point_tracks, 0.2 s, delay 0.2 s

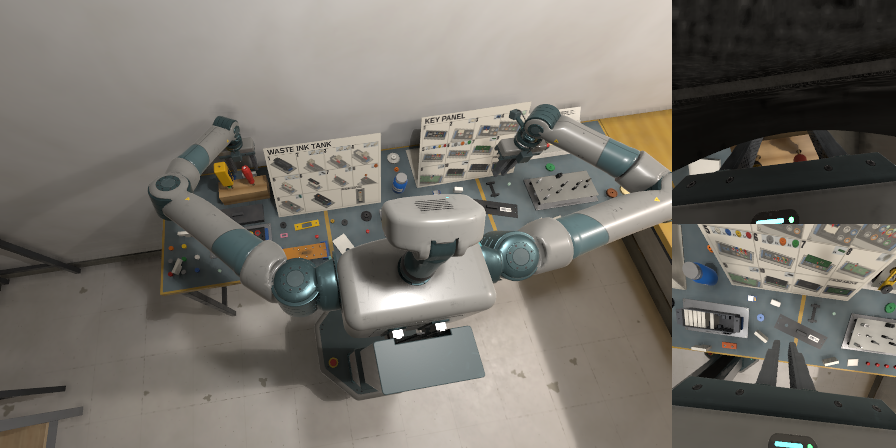R 556 -177 1155, 1 38 92, 99 -15 5, 16. L -362 -225 1363, 0 34 94, 99 -16 6, 72. Base. Camera 1265, -1 -38 -92
0: (515.8, 150.3, 1.044)
1: (493.6, 171.5, 1.154)
2: (503.7, 170.1, 1.156)
10: (236.5, 150.5, 1.251)
11: (256.1, 165.1, 1.366)
12: (233.0, 168.5, 1.361)
base: (0.000, 0.000, 0.000)

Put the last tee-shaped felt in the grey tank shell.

0: (515.9, 150.3, 1.044)
1: (493.6, 171.5, 1.154)
2: (503.7, 170.1, 1.156)
10: (237.4, 152.2, 1.262)
11: (256.8, 166.5, 1.378)
12: (234.0, 169.8, 1.373)
